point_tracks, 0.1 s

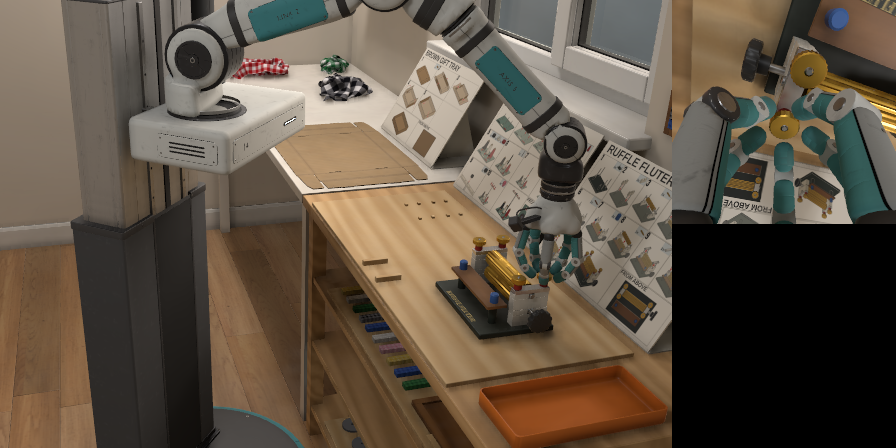R 384 86 1489, -3 91 41, 33 -38 87, 32, tips 0 -24 147, 23 -7 146, 14 20 147, -14 19 146, -23 -8 146. Base. Camera 792, 3 -92 -40
0: (553.4, 209.9, 1.440)
1: (543.0, 276.3, 1.466)
2: (546.1, 264.2, 1.511)
3: (0.000, -0.024, 0.147)
4: (0.023, -0.007, 0.146)
5: (0.014, 0.020, 0.147)
6: (-0.014, 0.019, 0.146)
7: (-0.023, -0.008, 0.146)
base: (0.000, 0.000, 0.000)

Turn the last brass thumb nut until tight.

0: (553.8, 211.9, 1.442)
1: (543.6, 277.0, 1.472)
2: (546.1, 267.1, 1.509)
3: (0.000, -0.018, 0.147)
4: (0.018, -0.006, 0.147)
5: (0.012, 0.016, 0.147)
6: (-0.012, 0.016, 0.147)
7: (-0.019, -0.006, 0.147)
